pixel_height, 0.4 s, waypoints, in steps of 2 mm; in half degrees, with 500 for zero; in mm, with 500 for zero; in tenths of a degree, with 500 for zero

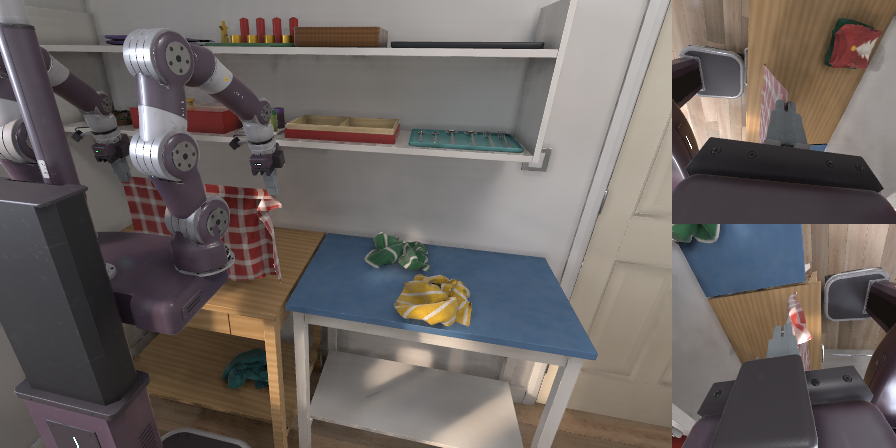R -170 347 969, 11 97 23, -22 24 -95, 2. L -639 349 1082, 2 97 23, 23 -23 95, 3. Base. Camera 1537, 0 42 91, 100 -1 0

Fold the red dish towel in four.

R273189595500500500498 L124175594499500500501 B501500500
